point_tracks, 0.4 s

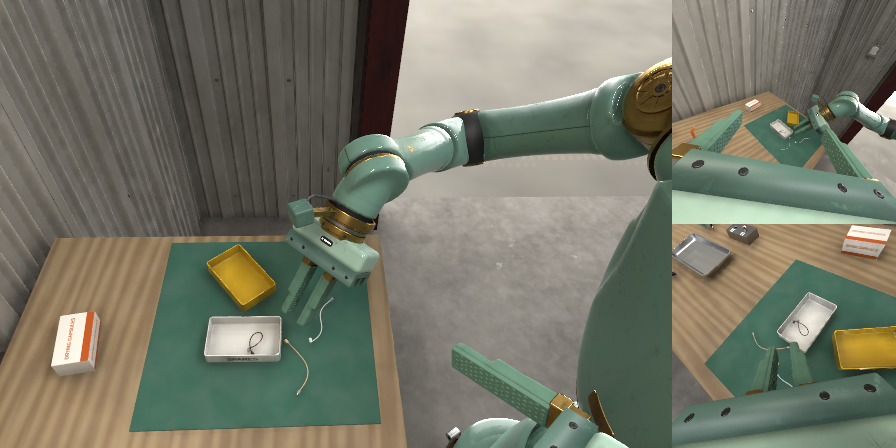R -50 114 667, -46 87 20, -76 -50 41, 18. L 52 128 335, -66 -34 67, 74 -44 50, 110. Camera 633, 3 -67 -74
0: (339.4, 231.3, 0.644)
1: (308.2, 317.4, 0.660)
2: (287.4, 301.1, 0.675)
10: (592.1, 555.8, 0.255)
11: (471.6, 358.0, 0.368)
12: (340.6, 482.2, 0.303)

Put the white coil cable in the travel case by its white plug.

0: (378.4, 230.5, 0.648)
1: (341.8, 313.0, 0.668)
2: (322.5, 295.3, 0.686)
10: (592.0, 555.7, 0.255)
11: (471.3, 358.1, 0.368)
12: (340.5, 482.5, 0.303)
